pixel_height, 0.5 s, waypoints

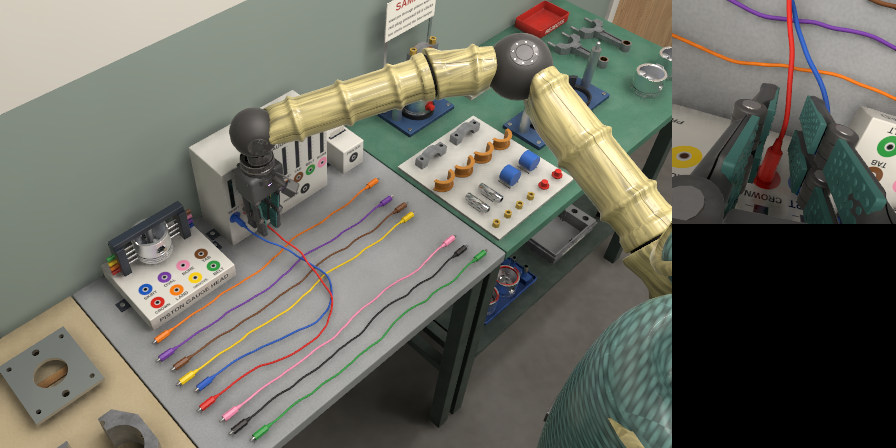R -143 1081 965, 0 100 0, -72 0 -69, 21. Camera 1174, 0 75 66, 100 0 0

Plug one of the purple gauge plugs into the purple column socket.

R264216103500501500499
